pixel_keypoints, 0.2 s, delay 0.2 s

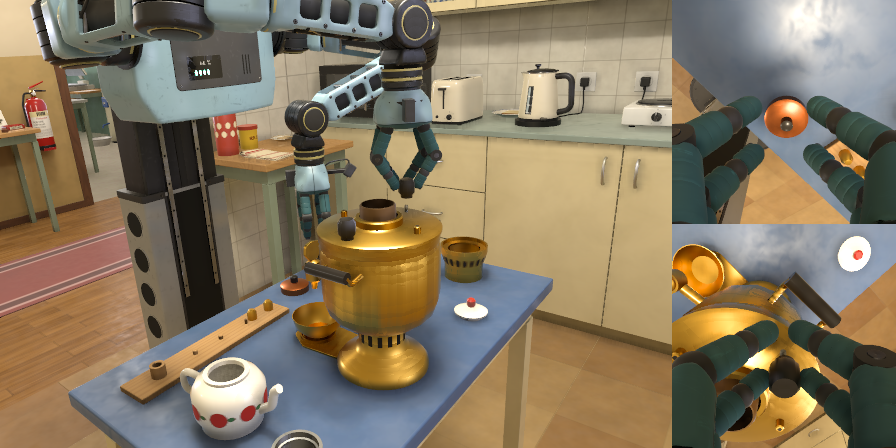R 104 -71 790, 6 94 32, 100 -8 6, 5, tips 19 -11 131, 19 11 131, -19 18 131, -19 -17 130. L -43 7 1044, 6 94 32, 18 31 -93, 28, tips 19 22 131, 19 -22 131, -19 -22 131, -19 22 131. Base. Camera 476, -6 -94 -33

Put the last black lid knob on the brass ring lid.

R564317500559436500572435499i500500500m500483493r500517493 L474418500480508503476499497t500500500i500500500m500500500r500500500 B500500500
